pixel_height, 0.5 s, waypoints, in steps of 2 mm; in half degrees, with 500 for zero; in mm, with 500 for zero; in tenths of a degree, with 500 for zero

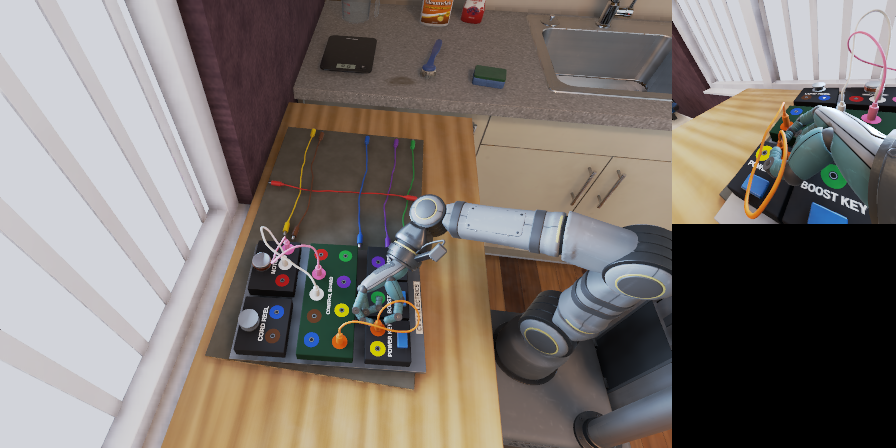R 72 656 282, 5 56 -82, -100 4 -3, 8, tips 20 26 90, 14 55 93, 6 37 55. Base. Camera 1623, 0 79 61, 100 1 0

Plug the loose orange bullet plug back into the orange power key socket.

R379324487500500500499t495500500i500500499m500500507 B500500500
